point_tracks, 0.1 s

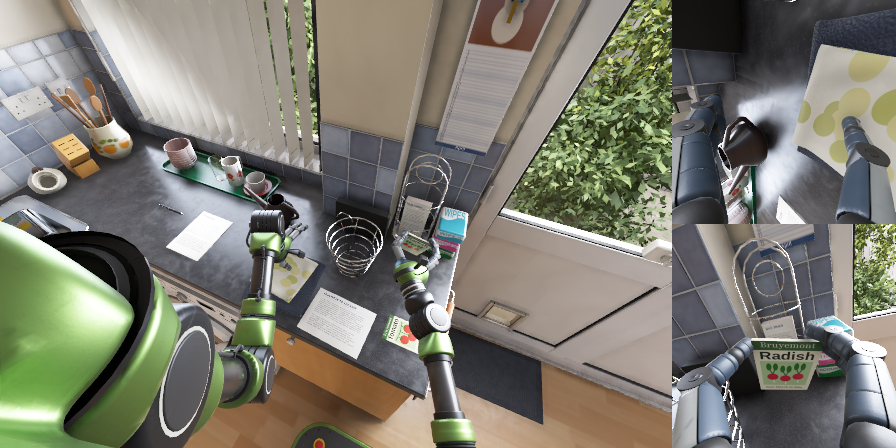R 238 47 820, 36 -72 59, 92 37 -11, 65, tips 0 -42 145, 12 31 145, -12 49 147. L -137 77 961, 28 4 96, -31 95 5, 126, tips 0 75 145, 12 -74 147, -12 -74 147. Camera 857, 0 -66 -76
0: (409.1, 274.0, 0.750)
1: (403.9, 233.9, 0.825)
2: (432.1, 245.1, 0.816)
3: (0.000, -0.042, 0.145)
4: (0.012, 0.031, 0.145)
5: (-0.012, 0.049, 0.147)
10: (277.4, 247.5, 0.846)
11: (287.5, 266.4, 0.965)
12: (300.8, 225.3, 0.958)
13: (0.000, 0.075, 0.145)
14: (0.012, -0.074, 0.147)
15: (-0.012, -0.074, 0.147)

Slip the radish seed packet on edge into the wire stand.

0: (396.8, 267.6, 0.780)
1: (398.3, 228.0, 0.842)
2: (421.8, 235.7, 0.823)
3: (0.000, -0.029, 0.144)
5: (-0.012, 0.030, 0.146)
